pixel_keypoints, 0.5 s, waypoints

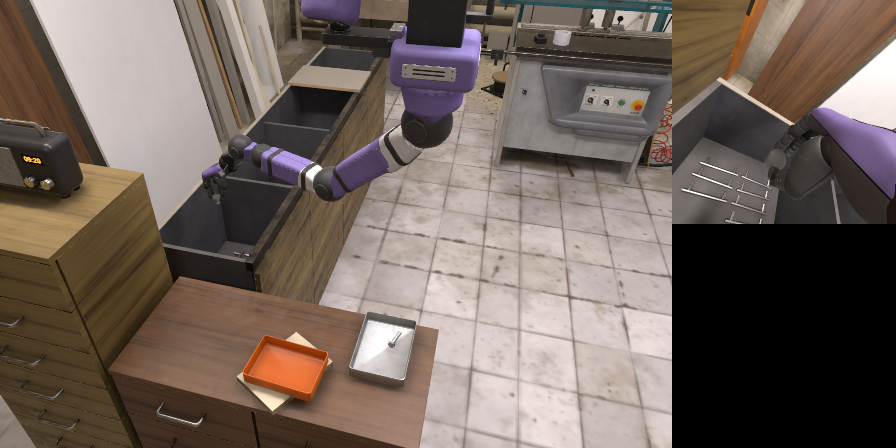R -399 -97 1728, 0 79 62, -89 -29 36, 22, tips 16 26 122, 24 65 123, 6 62 123, -8 29 64, -17 31 56. Base. Camera 1072, -1 -80 -60

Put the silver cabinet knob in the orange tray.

R377444440385493446377490441t500509498i499495499m500497499r499500499l501500501 B500500500
